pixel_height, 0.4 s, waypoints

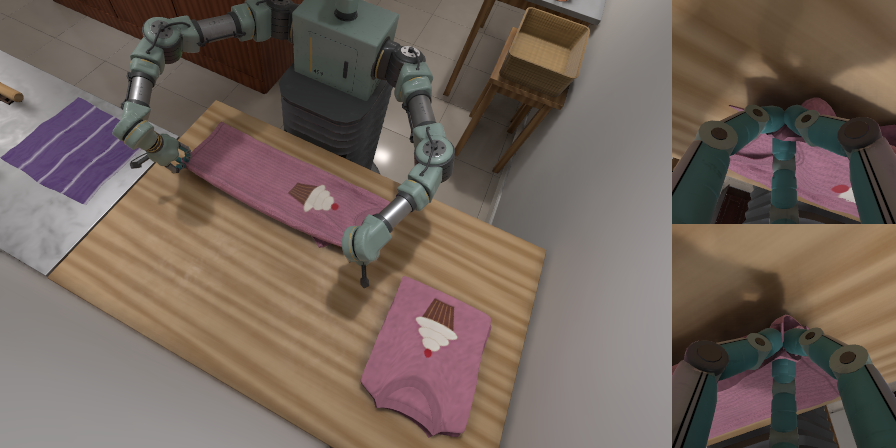R -425 951 689, 16 94 30, -7 -30 95, 3, tips 0 -10 147, 6 4 148, -10 5 147. L 146 950 396, 15 94 31, -81 30 -50, 2, tips 0 8 147, 6 -4 147, -10 -6 147. Base. Camera 1003, 6 89 45, 100 -7 0

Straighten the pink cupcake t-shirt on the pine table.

R177171033500500500526t500525484i468482472m529483476 L356262034500500500525t500476485i471517475m528517477 B500500500
